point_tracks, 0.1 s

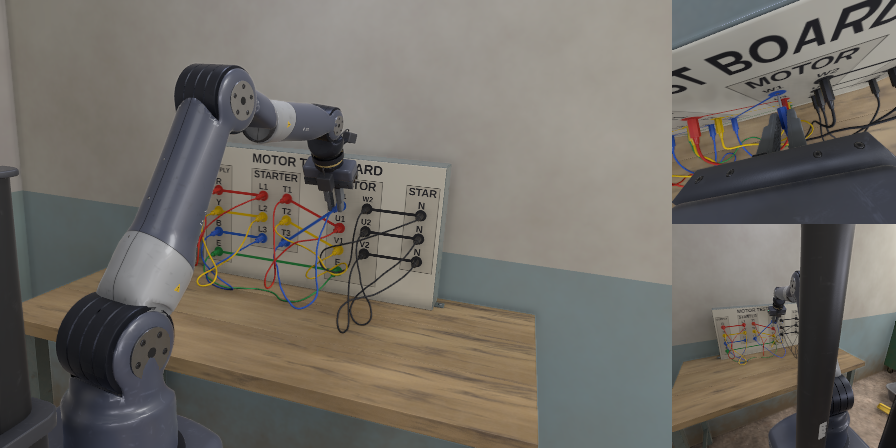R -1 -43 1249, 12 73 68, 94 13 -30, 12. Base. Camera 503, 5 -97 -25
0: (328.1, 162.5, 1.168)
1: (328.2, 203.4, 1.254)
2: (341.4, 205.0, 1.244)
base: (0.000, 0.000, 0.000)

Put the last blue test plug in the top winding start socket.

0: (329.0, 161.9, 1.174)
1: (331.4, 202.9, 1.258)
2: (339.6, 203.9, 1.251)
